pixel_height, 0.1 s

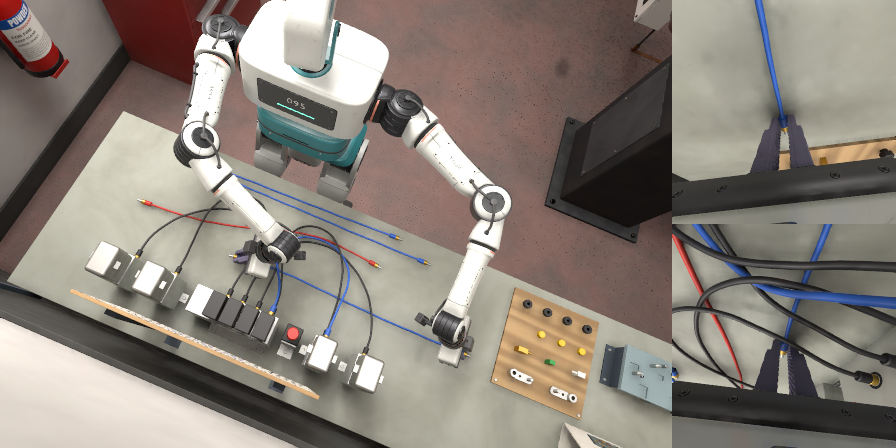R -130 1224 294, -48 87 10, -20 0 -98, 12. L 498 1225 39, 46 87 -19, 38 0 92, 12. Base. Camera 1241, 11 94 31, 99 -12 0

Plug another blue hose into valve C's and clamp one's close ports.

R238254042500498500488 L464350043500503499488 B500500500
